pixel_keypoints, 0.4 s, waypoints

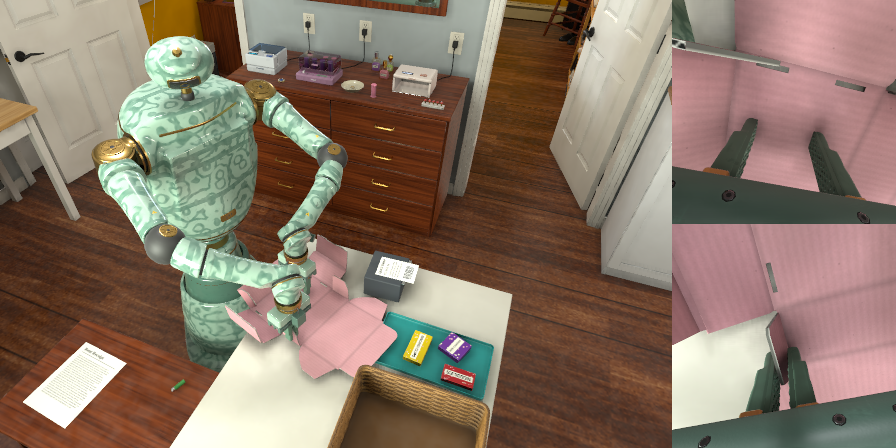R -118 294 1256, 1 76 65, 66 -49 56, 10. L -112 188 1418, 1 75 66, 76 42 -49, 54. Base. Camera 1088, -1 -75 -66

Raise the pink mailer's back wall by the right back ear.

R453621500453667503458659499 L461554508472606506453585509 B500500500
